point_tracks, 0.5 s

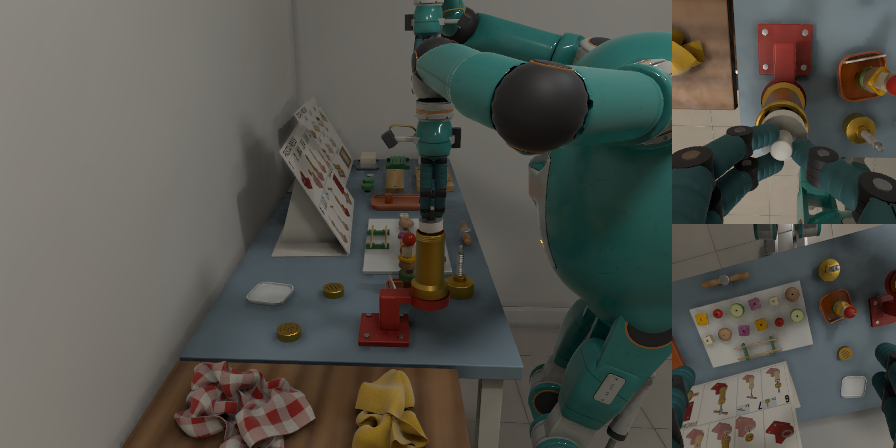R 188 -293 1125, 4 94 35, -29 35 -89, 126, tips 0 -75 146, 12 74 147, -12 74 147. L 160 -28 910, 3 94 34, 14 -34 93, 5, tips 0 13 145, 12 -12 147, -12 -7 146. Base. Camera 544, -4 -93 -35
0: (427.1, 19.0, 1.083)
1: (430.6, 77.1, 1.190)
2: (420.5, 85.3, 1.060)
3: (0.000, -0.075, 0.146)
4: (0.012, 0.074, 0.147)
5: (-0.012, 0.074, 0.147)
10: (432.9, 134.8, 0.869)
11: (430.8, 203.9, 0.921)
12: (431.1, 208.7, 0.898)
13: (0.000, 0.013, 0.145)
14: (0.012, -0.012, 0.147)
15: (-0.012, -0.007, 0.146)
base: (0.000, 0.000, 0.000)

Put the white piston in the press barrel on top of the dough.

0: (426.8, 19.6, 1.083)
1: (430.5, 77.6, 1.190)
2: (420.3, 85.9, 1.060)
10: (432.3, 148.9, 0.876)
11: (430.4, 217.1, 0.927)
12: (430.7, 221.1, 0.908)
13: (0.000, 0.008, 0.143)
14: (0.012, -0.004, 0.144)
15: (-0.012, -0.005, 0.145)
